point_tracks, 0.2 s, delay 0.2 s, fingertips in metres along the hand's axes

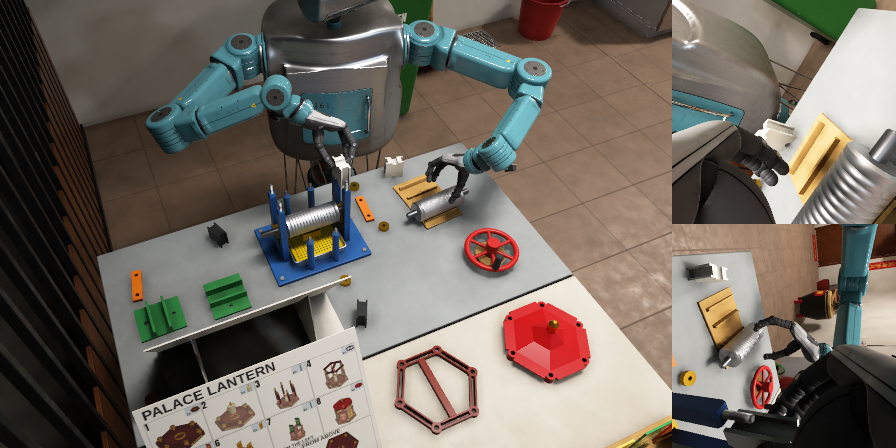R 7 -152 1427, 27 94 22, 91 -32 27, 20, tips 15 27 124, 21 62 125, 5 62 125. L 286 -97 1586, -30 73 61, 48 67 -57, 73, tips 15 -3 124, 21 -91 125, 4 -91 126. Base. Camera 1246, 0 -65 -76
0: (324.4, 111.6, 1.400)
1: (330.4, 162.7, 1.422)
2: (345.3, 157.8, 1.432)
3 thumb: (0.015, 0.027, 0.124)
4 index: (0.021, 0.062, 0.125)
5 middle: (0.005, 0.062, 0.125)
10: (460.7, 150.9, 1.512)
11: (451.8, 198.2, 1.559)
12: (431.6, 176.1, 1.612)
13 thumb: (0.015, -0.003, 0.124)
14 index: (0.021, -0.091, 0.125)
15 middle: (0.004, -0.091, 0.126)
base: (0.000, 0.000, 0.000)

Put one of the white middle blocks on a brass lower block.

0: (324.6, 120.0, 1.420)
1: (333.2, 169.4, 1.443)
2: (342.6, 166.3, 1.450)
3 thumb: (0.017, 0.048, 0.117)
4 index: (0.020, 0.050, 0.121)
5 middle: (0.004, 0.054, 0.122)
13 thumb: (0.015, -0.002, 0.124)
14 index: (0.021, -0.090, 0.126)
